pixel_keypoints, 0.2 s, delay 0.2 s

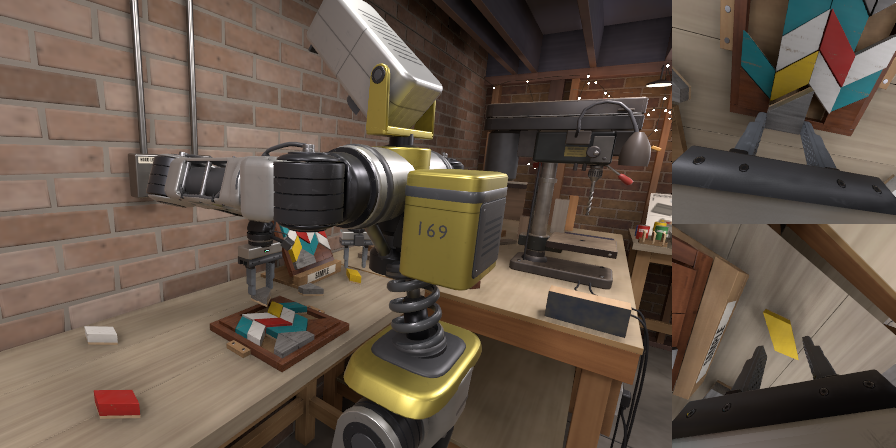R 66 140 1210, -5 98 21, 98 1 17, 51. L -201 169 928, -4 98 20, -61 14 -78, 49. Base. Camera 439, 4 -98 -20

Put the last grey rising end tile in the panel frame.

R519512502508562502528562502 L424540503415609506433599499 B500500500
